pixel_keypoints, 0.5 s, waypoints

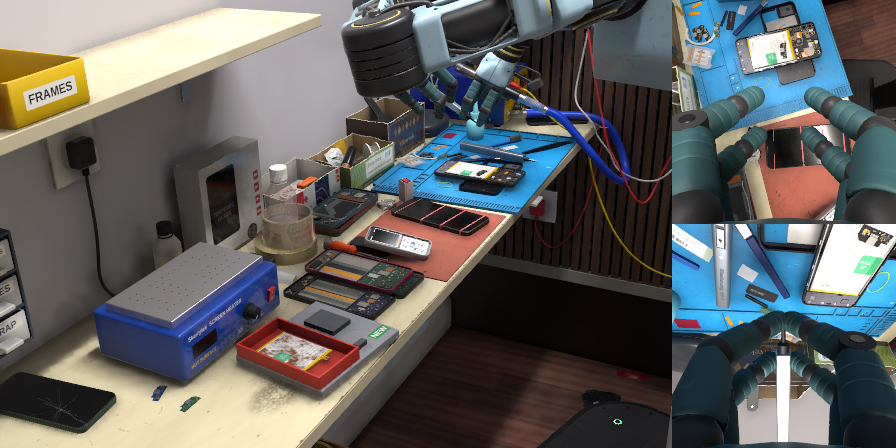R 271 -214 1716, -35 78 52, -39 38 -84, 0, tips 19 -4 130, 19 6 130, -19 11 131, -19 -12 131. L 168 -211 1507, 46 55 70, 70 27 -66, 29, tips 19 23 131, 19 -22 131, -19 -22 131, -19 22 131. Base. Camera 645, -5 -91 -42

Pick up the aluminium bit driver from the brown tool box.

R681262517648342496651346496t500515492i500476485m500473485r500527485 L568246500607321499584313501t500500500i500500500m500500500r500501500 B500500500
